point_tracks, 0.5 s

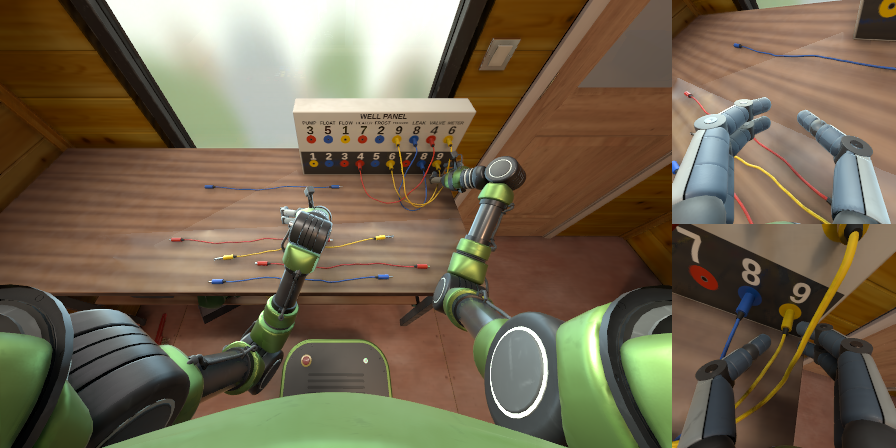R 378 -188 803, 0 -40 92, 89 -41 -18, 28, tips 0 -23 145, 12 22 147, -12 22 146. L -128 -37 684, -59 -19 78, 81 -17 57, 29, tips 0 24 145, 12 -22 146, -12 -22 146. Base. Head 0 56. Camera 638, 0 -55 -83
0: (457.4, 177.4, 0.692)
1: (434.1, 173.4, 0.807)
2: (447.2, 167.3, 0.798)
3: (0.000, -0.023, 0.145)
4: (0.012, 0.022, 0.147)
5: (-0.012, 0.022, 0.146)
10: (313.3, 217.8, 0.590)
11: (300.2, 209.9, 0.697)
12: (285.6, 212.0, 0.670)
13: (0.000, 0.024, 0.145)
14: (0.012, -0.022, 0.146)
15: (-0.012, -0.022, 0.146)
base: (0.000, 0.000, 0.000)
head: (0.001, 0.981)

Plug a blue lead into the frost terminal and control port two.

0: (481.6, 183.4, 0.599)
1: (451.2, 178.0, 0.714)
2: (466.3, 171.1, 0.705)
4: (0.012, 0.022, 0.146)
10: (313.4, 217.7, 0.590)
11: (300.3, 209.9, 0.698)
12: (285.6, 212.0, 0.670)
14: (0.012, -0.022, 0.147)
15: (-0.012, -0.022, 0.147)
